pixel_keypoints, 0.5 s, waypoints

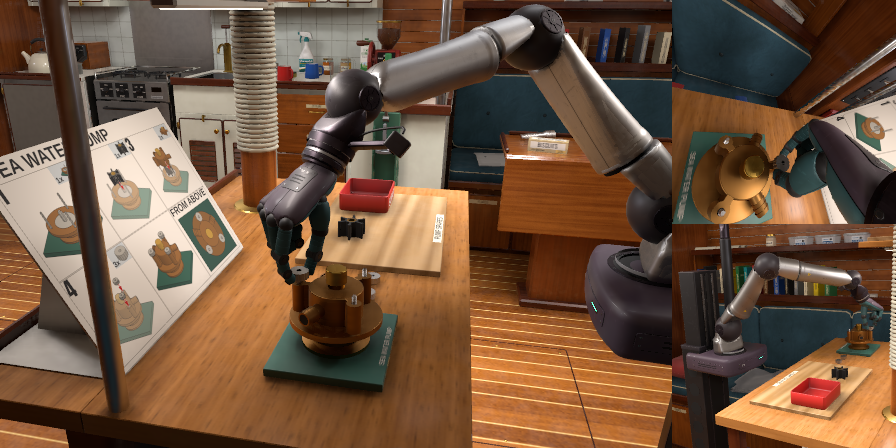R -47 61 734, 0 93 38, -72 26 -64, 8, tips 14 31 124, 15 64 125, 6 44 64, -10 41 57, -22 41 52. Base. Camera 432, 1 -93 -36

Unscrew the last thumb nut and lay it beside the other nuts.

R461435503459562500464572501t501512497i502488496m500501498r500502498l500501499 B500500500
